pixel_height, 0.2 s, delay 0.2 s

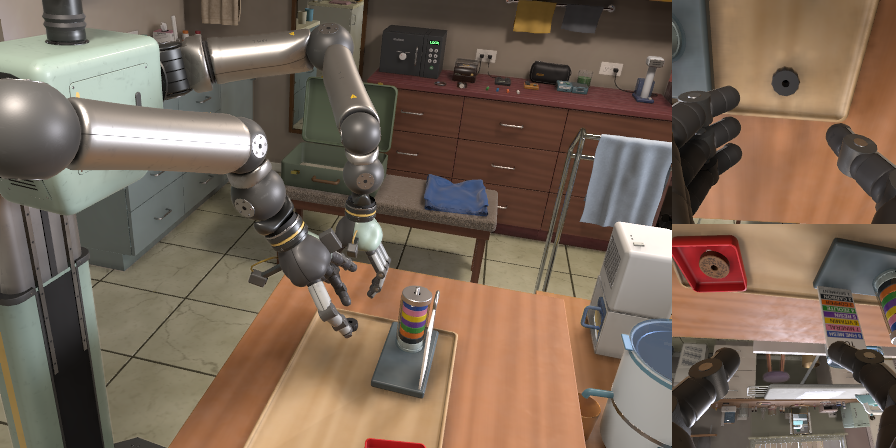R 43 533 776, 57 82 -1, 1 0 100, 62, tips 0 -41 145, 23 103 129, 0 39 147, -23 102 129. L 77 641 1044, 1 100 0, -97 1 26, 60, tips 0 39 145, 23 -38 147, 0 -39 147, -23 -38 147. Base. Camera 760, 3 44 90, 100 -6 0

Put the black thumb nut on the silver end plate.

R343311226500500500501t500500500i500500500m500500500r500500500 L351310045500500500500t500500500m500500500r500499500 B500500500
